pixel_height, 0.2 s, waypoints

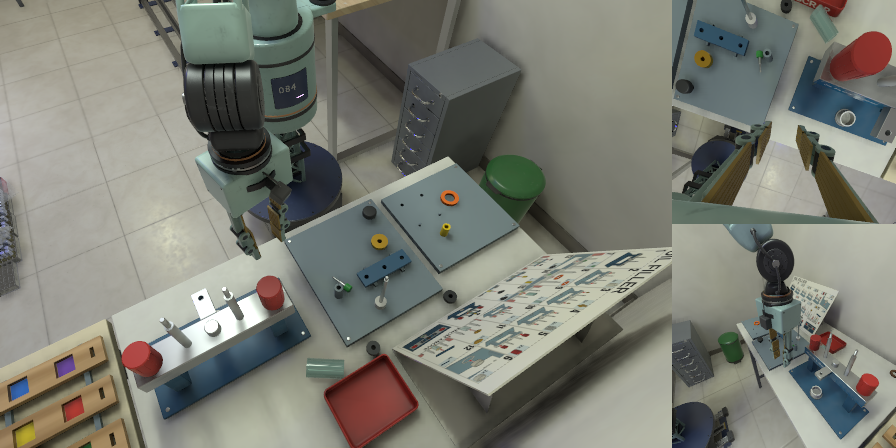R -139 657 403, -1 100 -1, -73 -1 -68, 50. Base. Camera 764, 0 83 56, 100 0 0

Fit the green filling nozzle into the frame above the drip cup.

R290238103501493499500
